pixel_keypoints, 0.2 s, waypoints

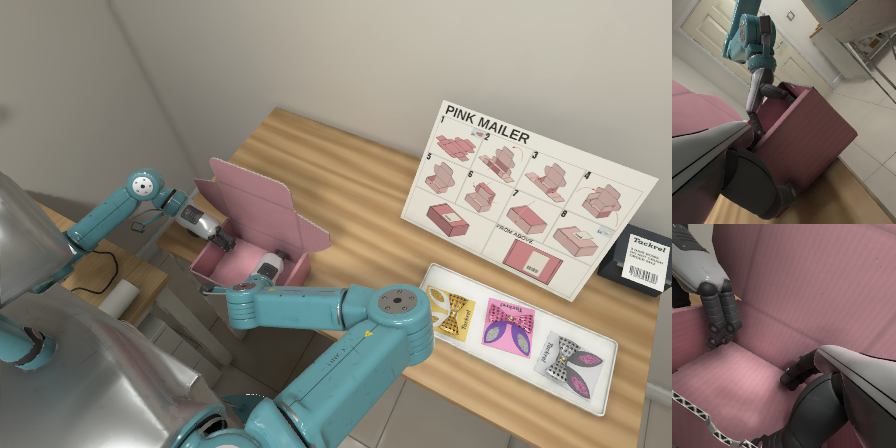R -164 126 953, -20 38 90, 44 -79 43, 73, tips 18 2 124, 21 90 126, 6 90 125. L -272 56 1000, 32 56 77, -84 -22 50, 4, tips 15 -37 122, 16 -56 123, 4 -57 124. Base. Camera 873, -6 -55 -83

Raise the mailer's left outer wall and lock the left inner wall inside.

R432564511420609512439562508t497503500i500500500m498499501 L355488502384529497388532500t504476488i503519492m501510496 B500500500
